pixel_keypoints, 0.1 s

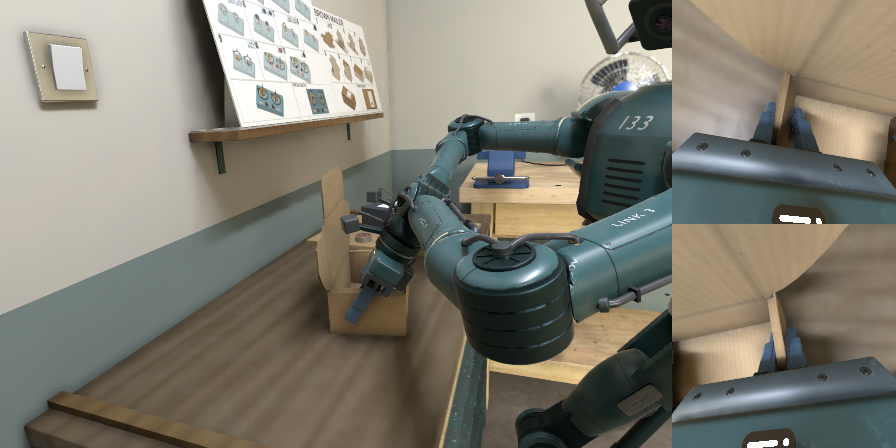R 67 97 913, -56 76 33, 17 -28 94, 9. L 31 144 719, -48 82 32, 18 -27 95, 24. Base. Camera 1165, -7 -96 -26

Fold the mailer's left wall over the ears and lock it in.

R567509503532575508532570498 L554547494517629478516637508 B500500500
